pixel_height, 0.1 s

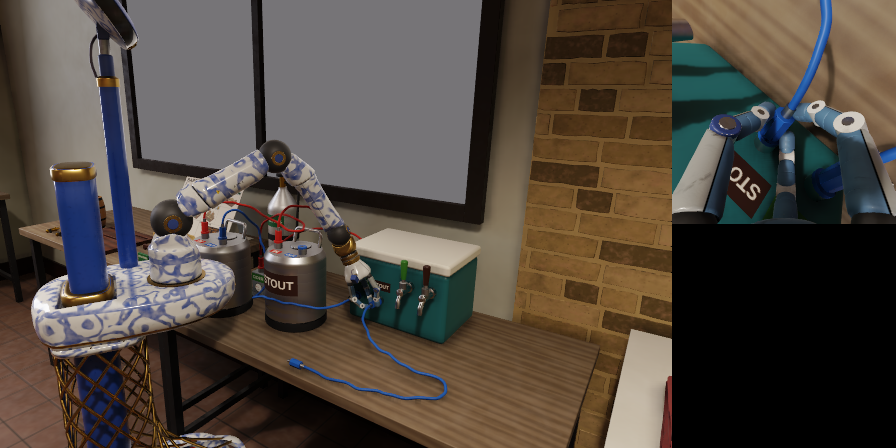R 121 651 1406, 43 89 -14, -72 43 54, 25, tips 0 -18 150, 17 9 146, -19 15 148. Base. Camera 752, 0 26 96, 100 -1 0

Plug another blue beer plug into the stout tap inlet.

R371302102500501500485t500527487i501479493m498487499 B500500500
